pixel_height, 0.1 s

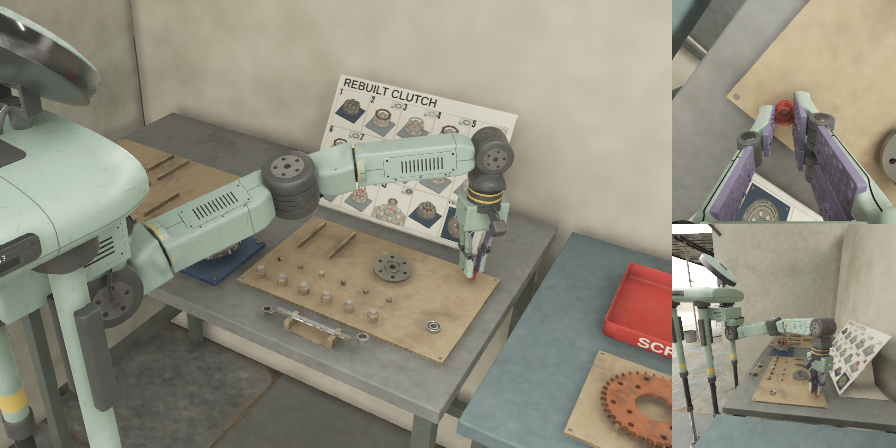R 292 816 1168, 0 100 0, -97 0 -23, 16. Base. Camera 856, 1 53 85, 100 -3 0

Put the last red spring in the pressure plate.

R472251067500501500495
